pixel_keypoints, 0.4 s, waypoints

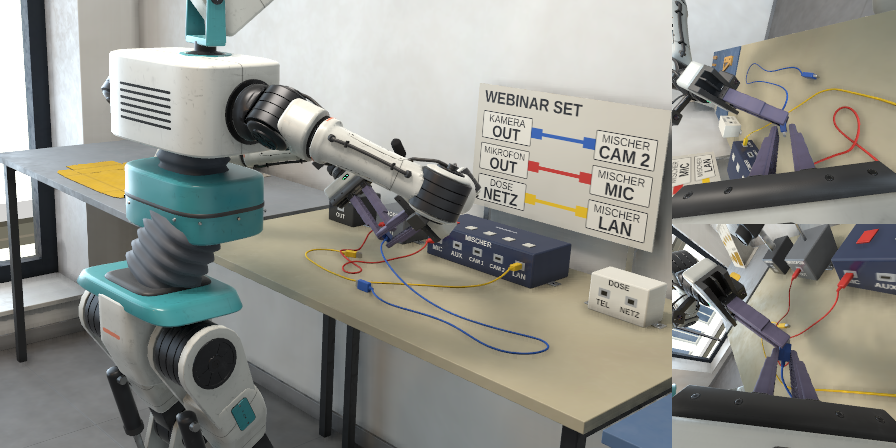R 113 28 1927, -52 39 76, 68 73 8, 20. L 110 14 1955, 50 78 -38, -72 62 32, 20. Base. Camera 641, 4 -96 -27

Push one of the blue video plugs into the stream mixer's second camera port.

R582485500547513500553522500 L518441503539508503551495504 B500500500
